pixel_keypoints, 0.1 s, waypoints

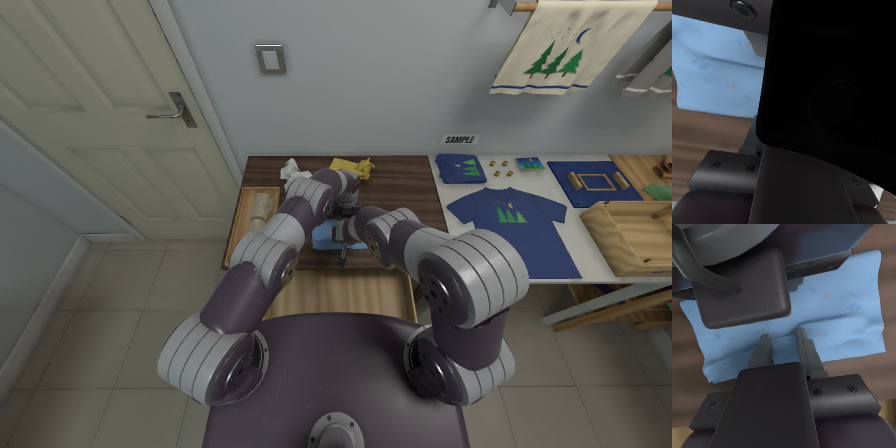R 36 48 950, 1 12 99, 100 1 -1, 34. L 36 -16 996, 1 50 87, -100 0 1, 36. Base. Head 0 57. Camera 1626, 0 -54 -84

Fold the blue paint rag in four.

R510514501502519501517520501 L510466502501492502516492502 B500500500 E505500
